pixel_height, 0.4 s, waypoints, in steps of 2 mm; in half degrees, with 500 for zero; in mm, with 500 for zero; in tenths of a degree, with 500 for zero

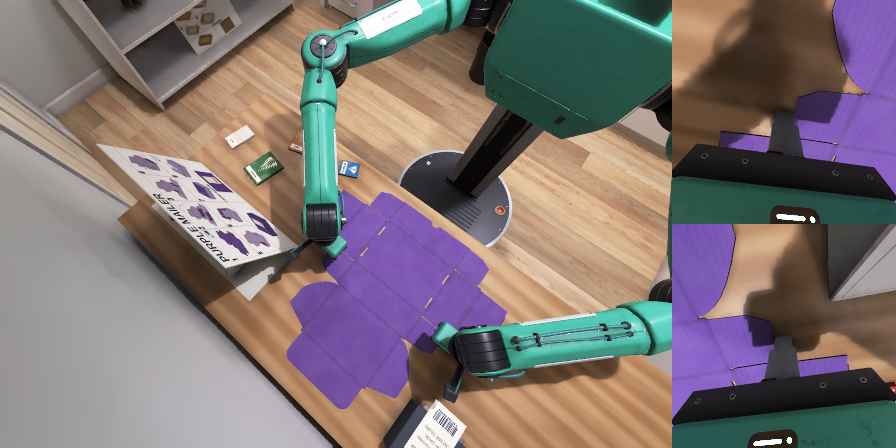R -37 796 228, -1 100 0, -76 -1 65, 0. L 258 796 -22, 1 100 0, -76 0 65, 0. Base. Camera 1628, -1 94 35, 100 1 0

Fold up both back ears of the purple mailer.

R328248426500500500501 L442342427500500500500 B500500500
